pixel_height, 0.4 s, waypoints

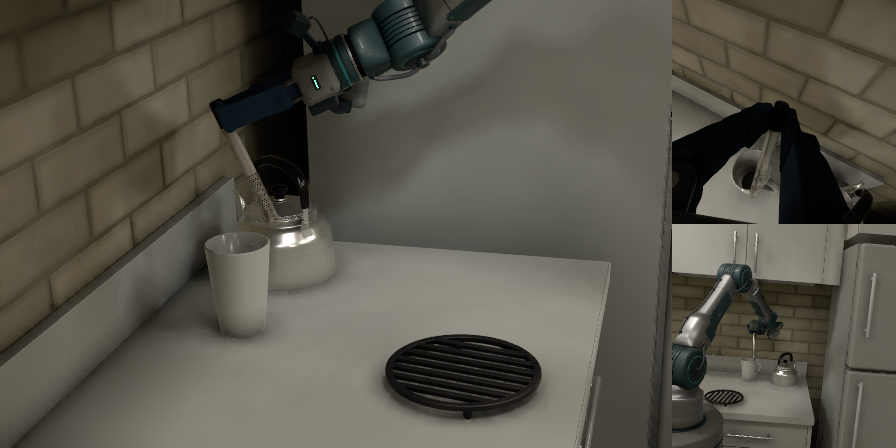R -149 345 1350, -92 38 -2, -1 4 100, 15. Camera 625, -1 34 94, 100 3 0

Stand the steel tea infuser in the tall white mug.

R196107294504505512493
